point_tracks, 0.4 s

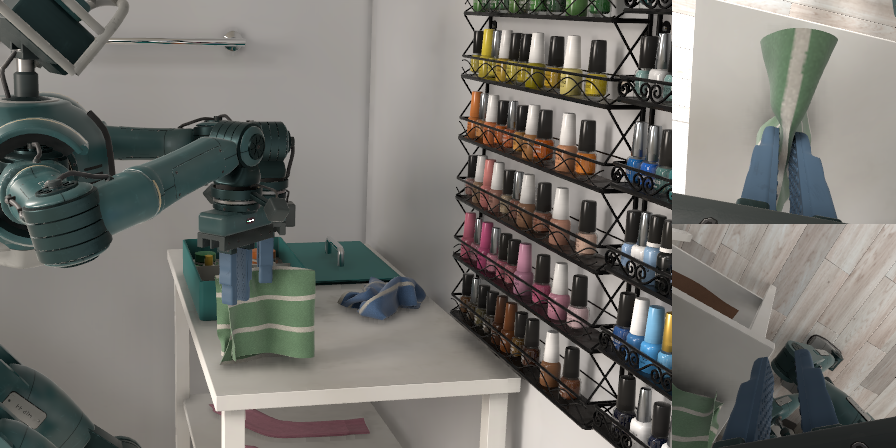R -139 96 1486, -3 98 21, -53 16 -83, 18. L -112 78 1683, -3 98 20, -21 -20 96, 9. Base. Camera 1273, 2 -98 -20
0: (235.4, 207.7, 1.461)
1: (243.0, 289.7, 1.501)
2: (226.3, 295.5, 1.470)
10: (264.7, 197.5, 1.659)
11: (262.4, 270.4, 1.697)
12: (265.1, 275.0, 1.668)
base: (0.000, 0.000, 0.000)

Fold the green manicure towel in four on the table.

0: (235.5, 207.5, 1.461)
1: (243.1, 289.5, 1.502)
2: (226.4, 295.4, 1.470)
10: (267.0, 200.4, 1.672)
11: (265.6, 274.4, 1.702)
12: (267.9, 277.5, 1.677)
